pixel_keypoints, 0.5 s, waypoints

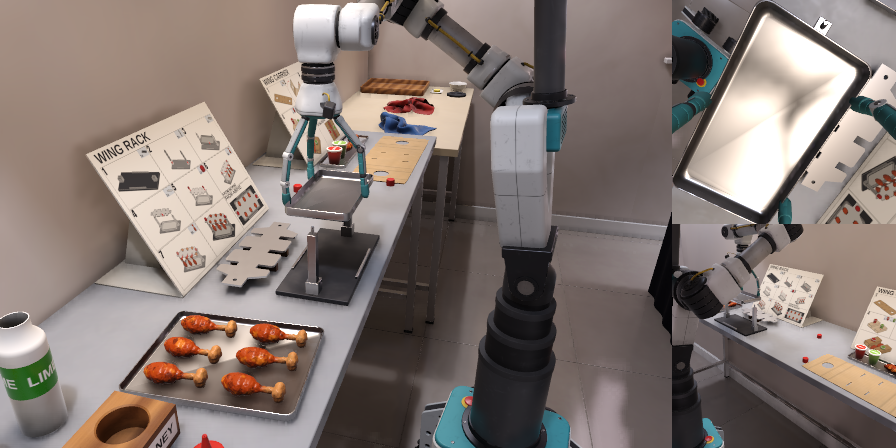R -31 -69 1039, 0 91 42, -96 -11 24, 152, tips 0 -88 199, 69 41 201, -67 40 201. Base. Camera 1399, 0 -90 -43

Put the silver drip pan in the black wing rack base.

R482441549520531549447517544t500516503i499490501m502489501 B500500500
